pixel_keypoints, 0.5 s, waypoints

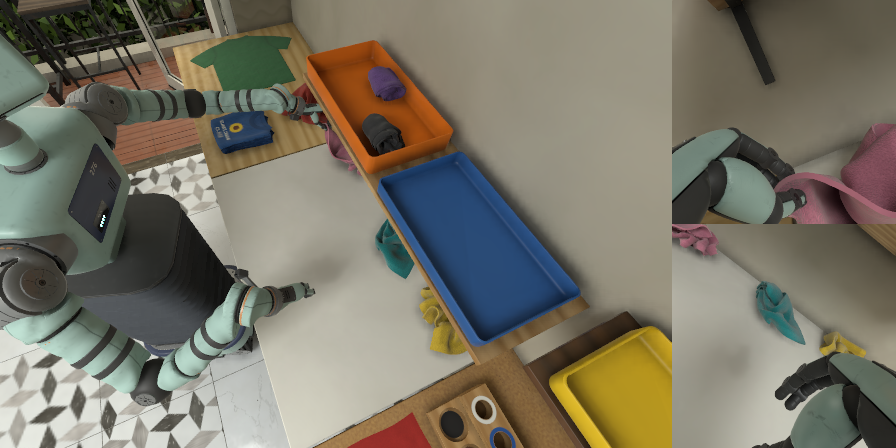R -108 185 809, -7 36 93, 94 -28 18, 44, tips 12 11 105, 18 68 106, 3 68 106. L -34 -352 1143, 42 64 65, -79 60 -8, 0, tips 16 -36 103, 19 -49 106, 4 -43 104. Base. Camera 1696, 1 -51 -86

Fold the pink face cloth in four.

R455594500446611500469599500t500500500i500500500m500499500 L469314486483360487487356487t499483492i498515494m500503498 B500500500
